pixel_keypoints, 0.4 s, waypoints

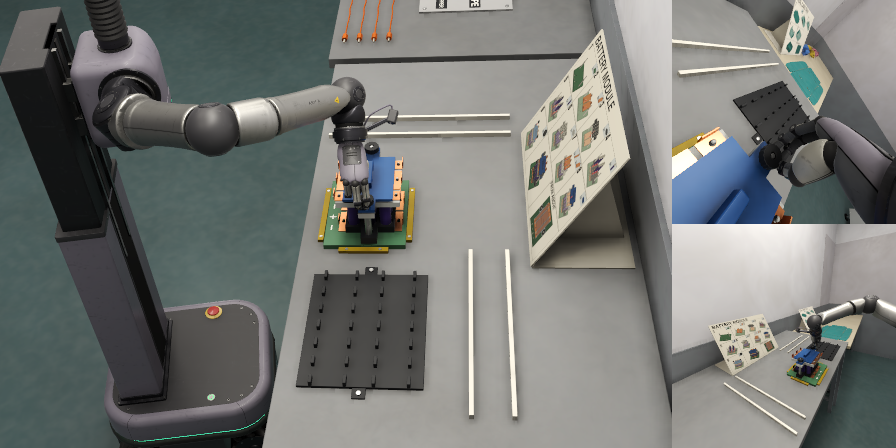R 50 -45 1757, 10 75 66, 0 66 -75, 2, tips 2 35 100, 20 53 105, 5 46 102, -8 36 47. Base. Camera 1263, -9 -74 -67

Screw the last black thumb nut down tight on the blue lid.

R522386499527457498527465501t512510497i499490497m500498499r500500500 B500500500
